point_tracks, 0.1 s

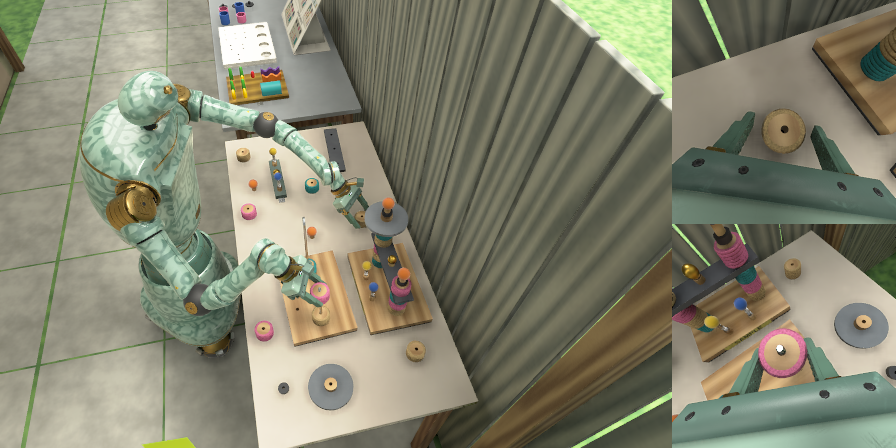R -46 198 1285, 63 55 54, -16 78 -61, 54. L 95 -25 1647, 57 72 40, -48 69 -54, 78. Base. Camera 1309, 0 -62 -79
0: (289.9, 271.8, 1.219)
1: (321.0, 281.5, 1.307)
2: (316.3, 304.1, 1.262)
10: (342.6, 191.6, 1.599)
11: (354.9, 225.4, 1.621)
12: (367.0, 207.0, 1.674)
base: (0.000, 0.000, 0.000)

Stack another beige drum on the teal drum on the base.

0: (291.5, 280.9, 1.255)
1: (321.2, 291.4, 1.340)
2: (317.5, 310.1, 1.303)
10: (343.0, 193.5, 1.605)
11: (357.5, 223.7, 1.636)
12: (365.2, 212.1, 1.670)
